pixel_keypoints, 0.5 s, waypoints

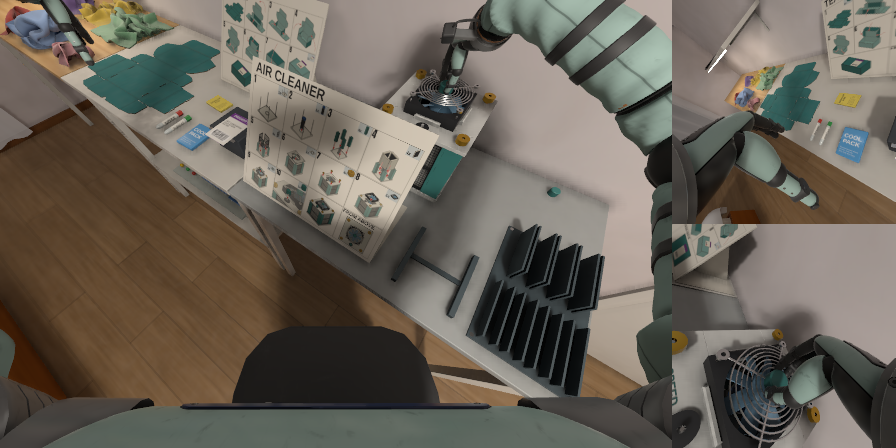R 236 -301 495, -1 48 88, 9 -87 48, 23, tips 14 20 105, 18 55 106, 3 56 105. L -476 -335 442, 2 50 87, 53 73 -44, 81, tips 13 11 103, 18 -88 105, 3 -90 105. Base. Head 0 52. Camera 516, 0 -49 -87

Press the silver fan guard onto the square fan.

R639186506609297513608286498t501517496i499490498m500495498 L173117500t500500500i500500499m500500500 B500500500 E500499
